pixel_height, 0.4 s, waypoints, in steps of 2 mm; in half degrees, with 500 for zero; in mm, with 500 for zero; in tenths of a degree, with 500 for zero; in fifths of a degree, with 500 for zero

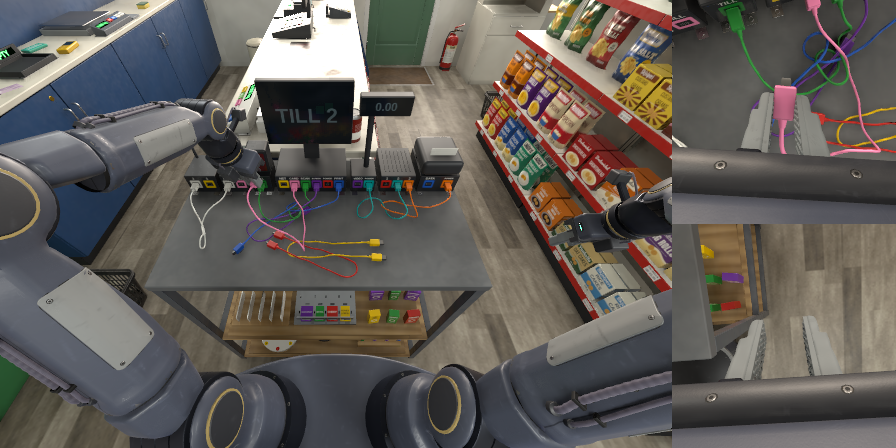R 524 494 341, 0 94 34, 100 0 0, 31. L -212 458 501, 13 94 32, 94 -1 -35, 17. Base. Head 0 52. Camera 1506, 0 79 62, 100 0 0

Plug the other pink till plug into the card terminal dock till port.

R563240506 L229187495499462500483 B500500500 E500499
